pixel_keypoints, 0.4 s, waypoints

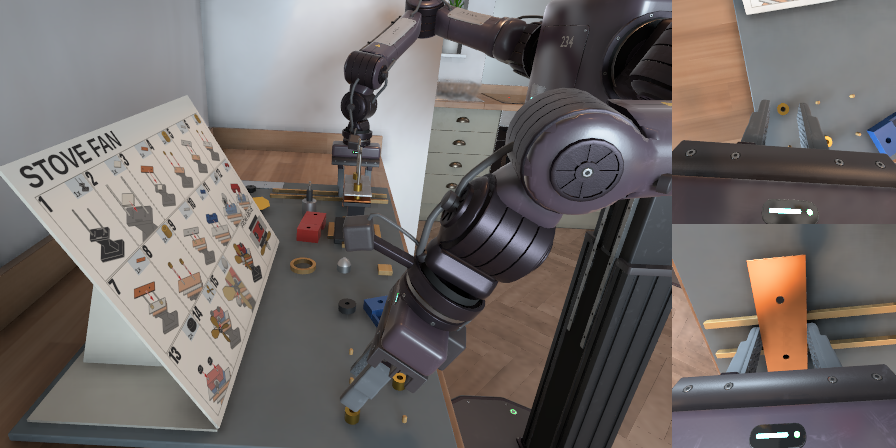R 42 -77 1047, -5 91 41, -100 -6 1, 49. L 24 158 429, -48 74 47, 28 -38 88, 30. Base. Camera 381, 5 -91 -40

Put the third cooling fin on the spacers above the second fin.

R545304381554391386527389386 L591615501528708500516760500 B500500500
